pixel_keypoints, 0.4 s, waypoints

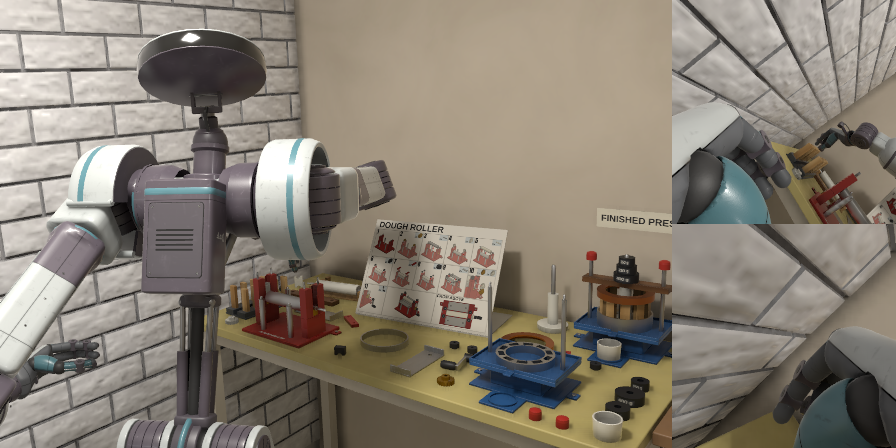R -135 133 2262, 23 87 44, 9 -47 88, 27, tips 28 31 154, 30 84 154, 7 73 134. L -584 314 1542, 96 -6 27, 28 22 -94, 60, tips 21 -18 153, 30 -98 155, 6 -98 154. Base. Camera 675, -5 -98 -20

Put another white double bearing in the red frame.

R459509509460563497463554503t500500500i500500500m500506511 L199705500253705502255687498t500500500i500500500m500500500 B500500500
